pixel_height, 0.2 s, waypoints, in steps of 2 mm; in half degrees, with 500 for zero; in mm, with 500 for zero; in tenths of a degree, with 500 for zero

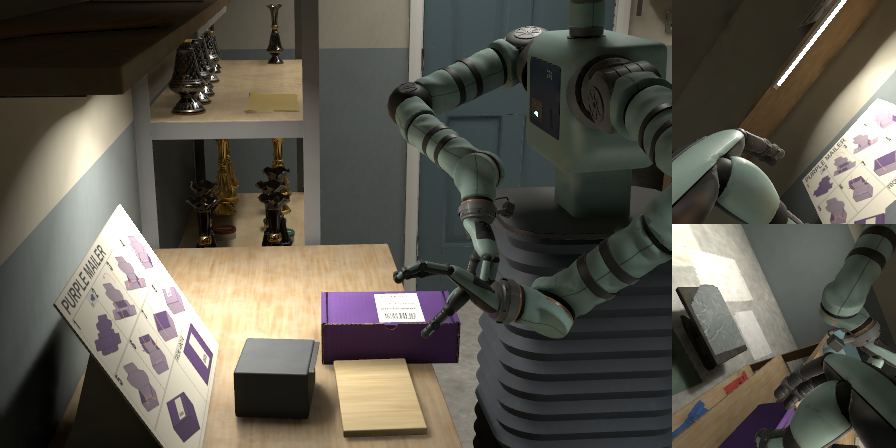R 236 543 1354, -26 96 0, 20 5 -98, 32, tips 13 17 104, 18 62 105, 3 61 105. L 111 474 1119, -90 42 -14, 42 91 6, 81, tips 12 10 103, 18 -89 104, 4 -90 105. Base. Camera 1452, 0 30 95, 100 0 0

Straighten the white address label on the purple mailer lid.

R471304438500500500501t500500500i500499500m500501501 L413304488t500500500i500500500m500500500 B500500500
